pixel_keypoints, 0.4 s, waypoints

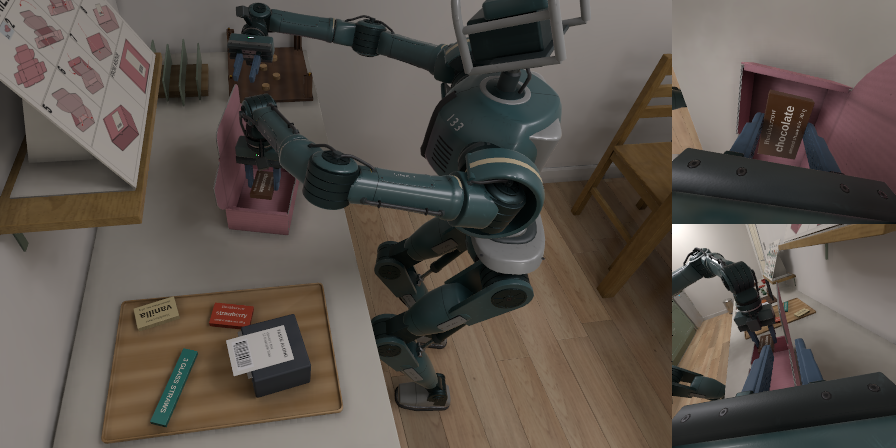R -229 -370 1246, -11 88 -46, -99 -10 3, 30. L -174 -99 1205, -6 68 73, -99 -11 2, 51. Base. Camera 953, 6 -67 -74

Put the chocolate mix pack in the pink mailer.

R417227500 L425358535414414533440419533 B500500500
